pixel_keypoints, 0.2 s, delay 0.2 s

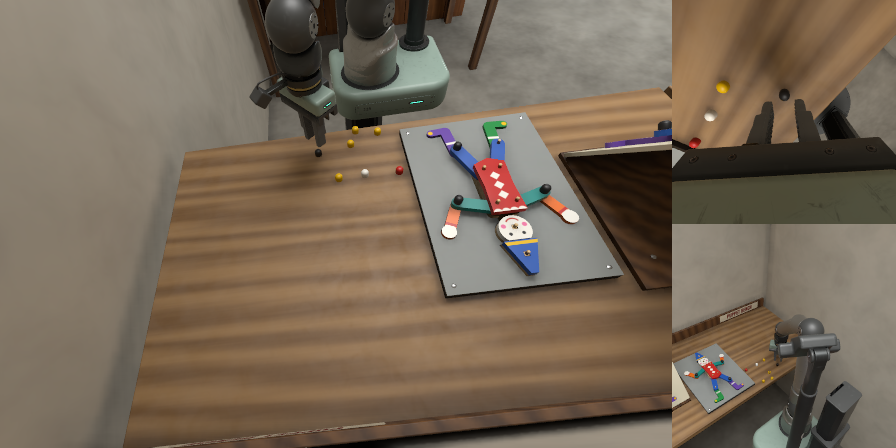R -44 -185 649, 10 50 86, -70 -58 42, 25. Camera 517, -9 -50 -86

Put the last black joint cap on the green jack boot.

R471307533488387526472371530
